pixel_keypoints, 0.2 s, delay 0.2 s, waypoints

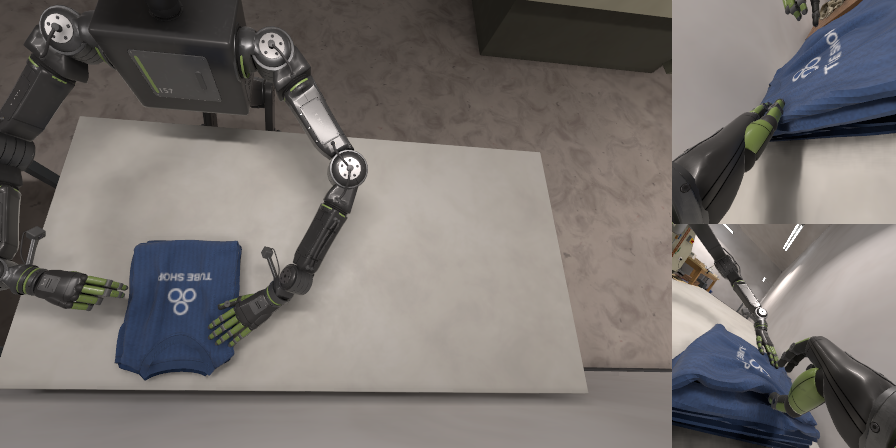R -533 159 756, 58 37 73, 79 -5 -60, 41, tips 15 19 124, 24 75 125, 6 74 125, -10 40 66, -21 39 60. L -251 249 877, -33 44 84, 77 -39 50, 30, tips 56 -104 74, 27 -144 97, 4 -154 102, -18 -146 96, -40 -123 86. Base. Camera 1740, 10 -31 -95

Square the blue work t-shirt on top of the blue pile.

R225581511280596512290600507t500500500i500499500m500500500r500500500l499500500 L415617501417625499403637504t500499500i500500500m500501501r500502503l500500500 B500500500
